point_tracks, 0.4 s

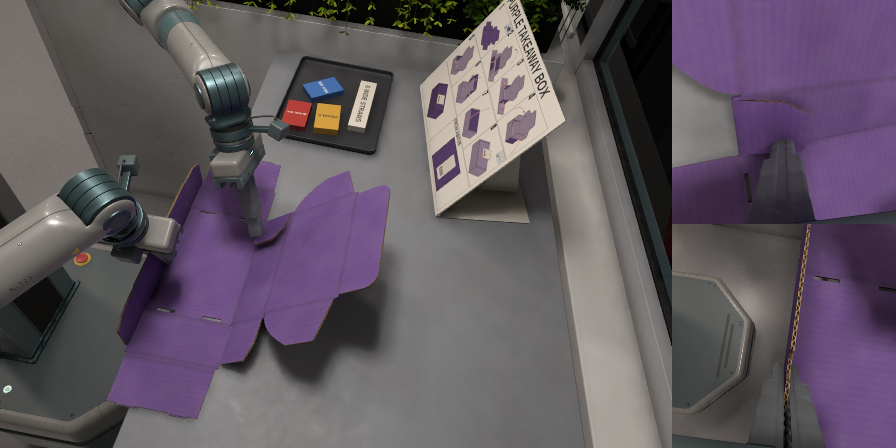R -301 55 875, 0 31 95, 98 16 -6, 2. L -145 9 908, 12 84 54, -16 55 -82, 0. Base. Camera 1565, 7 -61 -79
0: (138.2, 234.4, 0.761)
1: (157.7, 253.2, 0.876)
2: (170.0, 255.3, 0.875)
10: (241.0, 169.0, 0.844)
11: (253.9, 230.8, 0.900)
12: (257.1, 224.7, 0.916)
base: (0.000, 0.000, 0.000)

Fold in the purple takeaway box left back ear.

0: (138.6, 234.6, 0.762)
1: (158.3, 253.4, 0.876)
2: (169.3, 255.3, 0.875)
10: (241.8, 169.4, 0.846)
11: (254.5, 231.1, 0.902)
12: (257.8, 224.9, 0.919)
